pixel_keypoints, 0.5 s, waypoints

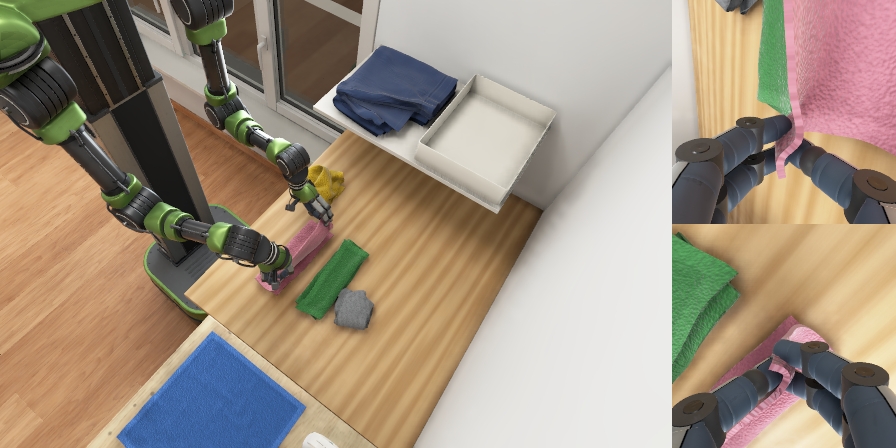R -168 154 1217, -6 52 85, -98 13 -15, 0, tips 0 -5 145, 12 2 146, -12 4 147. L -31 -12 1340, 58 74 35, -56 5 83, 0, tips 0 4 144, 12 -4 146, -12 -2 147. Base. Camera 1241, 5 -52 -85

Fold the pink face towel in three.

R439553503445580503438582503t500530480i500478487m500476485 L468452500488495502492494502t500473482i500525486m500525485 B500500500
